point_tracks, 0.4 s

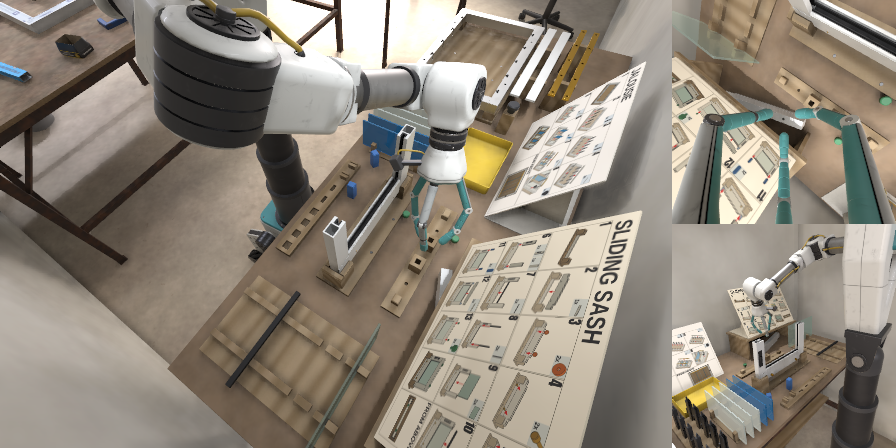R 193 31 666, 2 82 57, 56 -48 67, 39, tips 0 -26 200, 22 13 200, -22 13 200. Base. Camera 1590, -7 -50 -86
0: (437.5, 186.8, 0.598)
1: (422.8, 245.7, 0.646)
2: (433.2, 231.0, 0.686)
3: (0.000, -0.026, 0.200)
4: (0.022, 0.013, 0.200)
5: (-0.022, 0.013, 0.200)
base: (0.000, 0.000, 0.000)

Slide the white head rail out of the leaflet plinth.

0: (442.5, 205.5, 0.662)
1: (448.1, 260.7, 0.694)
2: (445.7, 244.9, 0.743)
4: (0.022, 0.013, 0.199)
